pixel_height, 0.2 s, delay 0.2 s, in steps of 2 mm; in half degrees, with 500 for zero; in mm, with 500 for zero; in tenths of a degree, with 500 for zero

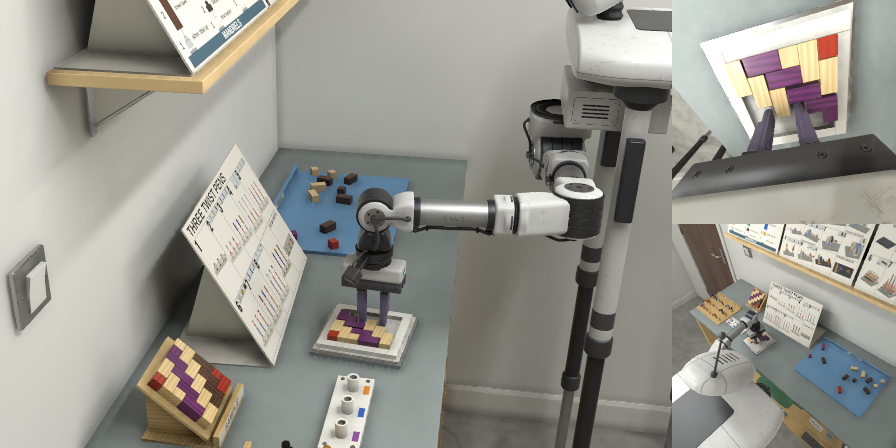R 77 883 1457, 1 100 0, -96 1 27, 28. Base. Camera 1780, 0 43 90, 100 -1 0

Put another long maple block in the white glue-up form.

R369299460500512500503
